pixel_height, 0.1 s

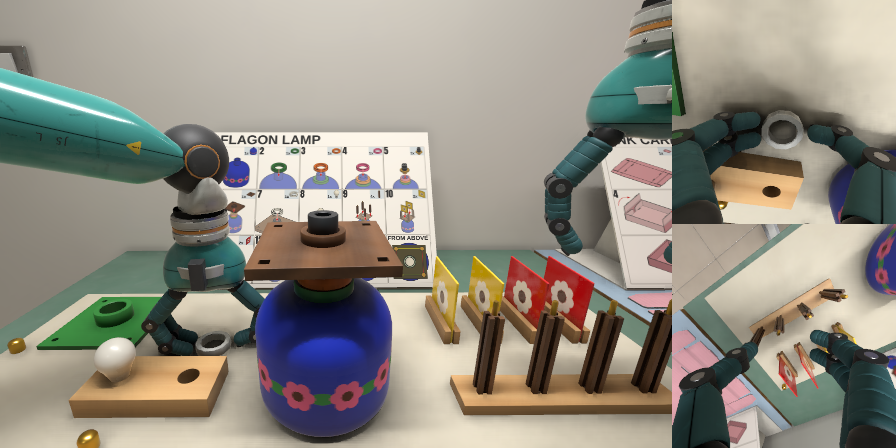R 249 96 264, 0 100 0, -89 -1 46, 58, tips 0 -38 146, 12 36 147, -12 37 146. L -153 270 345, -1 100 -1, 99 1 15, 46, tips 0 32 129, 12 -31 130, -12 -31 131. Base. Head 0 17. Camera 281, 0 30 96, 100 0 0

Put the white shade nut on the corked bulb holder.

R621239185500500500501t500500500i500500500m500500500 L214346011500500500493t500493500i500505500m500505500 B500500500
